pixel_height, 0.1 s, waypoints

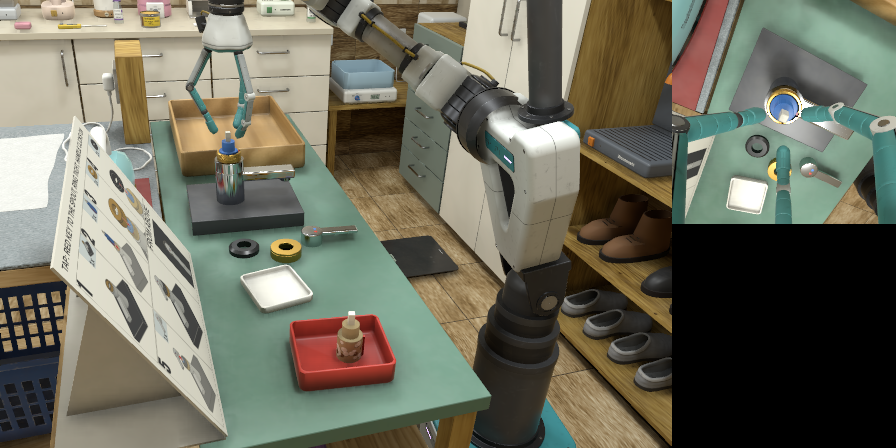R -175 403 1079, 0 100 0, 98 0 21, 43, tips 0 -28 199, 24 13 199, -24 13 199. Base. Camera 585, 2 48 88, 100 -5 0

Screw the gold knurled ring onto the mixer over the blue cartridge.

R244131191500500499521t500490501i509506500m491506500 B500501500
